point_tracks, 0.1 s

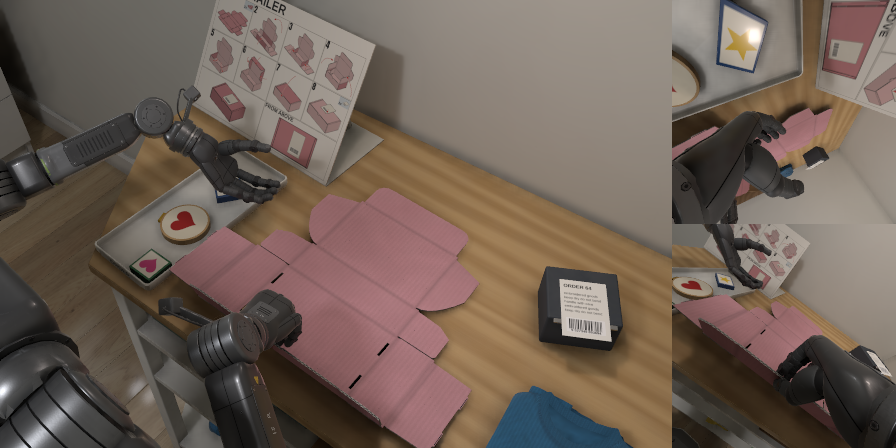R -113 171 1133, -4 51 86, 49 -74 47, 0, tips 17 38 124, 21 51 125, 5 49 125, -13 47 121, -28 49 109. L -124 -103 1329, 96 13 -26, -10 -69 -72, 78, tips 15 0 124, 21 -93 125, 4 -93 125, -12 -94 122, -27 -91 108. Base. Camera 1047, -1 -68 -74
0: (259.6, 300.1, 1.030)
1: (259.6, 337.7, 1.129)
2: (266.5, 327.4, 1.138)
3: (0.017, 0.038, 0.124)
4: (0.021, 0.051, 0.125)
5: (0.005, 0.049, 0.125)
6: (-0.013, 0.047, 0.121)
7: (-0.028, 0.049, 0.109)
10: (207.6, 160.2, 1.360)
11: (262.6, 146.5, 1.294)
12: (271.7, 186.3, 1.364)
13: (0.015, 0.000, 0.124)
14: (0.021, -0.093, 0.125)
15: (0.004, -0.093, 0.125)
16: (-0.012, -0.094, 0.122)
17: (-0.027, -0.091, 0.108)
base: (0.000, 0.000, 0.000)

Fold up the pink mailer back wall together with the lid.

0: (270.2, 291.5, 1.010)
1: (262.1, 328.7, 1.108)
2: (269.0, 318.5, 1.118)
3: (0.018, 0.069, 0.108)
4: (0.019, 0.032, 0.116)
5: (0.005, 0.041, 0.120)
6: (-0.012, 0.043, 0.119)
7: (-0.028, 0.050, 0.109)
10: (206.8, 172.8, 1.378)
11: (259.6, 157.6, 1.309)
12: (270.7, 196.6, 1.378)
15: (0.004, -0.094, 0.125)
16: (-0.012, -0.093, 0.122)
17: (-0.028, -0.094, 0.107)
